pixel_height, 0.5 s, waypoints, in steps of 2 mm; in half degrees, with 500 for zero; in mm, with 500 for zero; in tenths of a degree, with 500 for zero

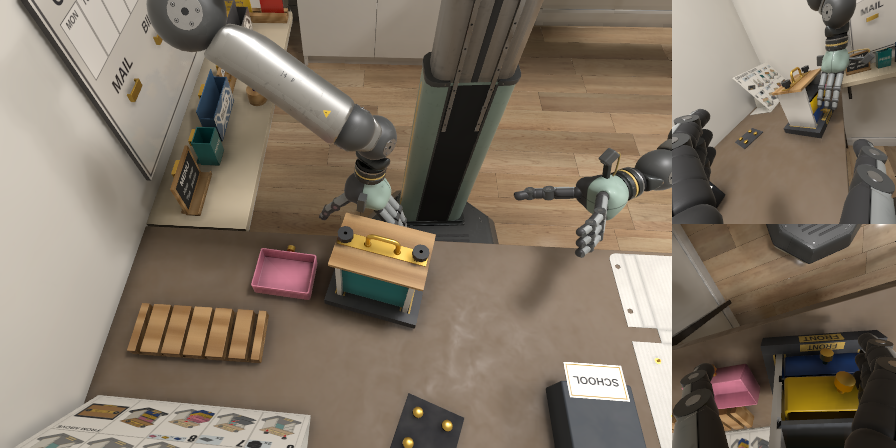R 30 798 464, -8 98 -20, 95 2 -30, 126, tips 0 -88 138, 23 86 139, 0 86 140, -23 86 139. L 370 689 413, -93 12 -35, -27 44 86, 126, tips 0 88 138, 23 -86 139, 0 -86 139, -23 -86 140. Base. Camera 1661, -3 86 51, 100 3 0

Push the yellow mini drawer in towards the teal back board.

R361229432500500500499t500499500i500499500m500500500r500500500 L547216486t500500500i500500500m500500500r500500500 B500500500
